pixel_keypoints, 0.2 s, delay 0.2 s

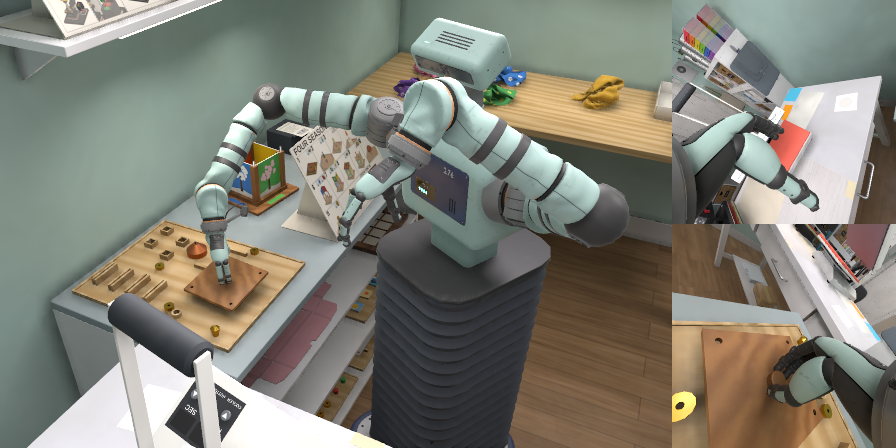R -277 130 1569, 3 79 62, 12 61 -78, 17, tips 13 26 104, 20 55 105, 5 55 105. L 53 4 945, 0 83 55, 83 -30 46, 81, tips 13 10 103, 18 -89 104, 3 -90 105. Base. Camera 1036, 0 -83 -55

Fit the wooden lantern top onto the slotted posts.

R390470537397522531397530539t502517495i499493498m500492497 L537395501561486501507516501 B500500500
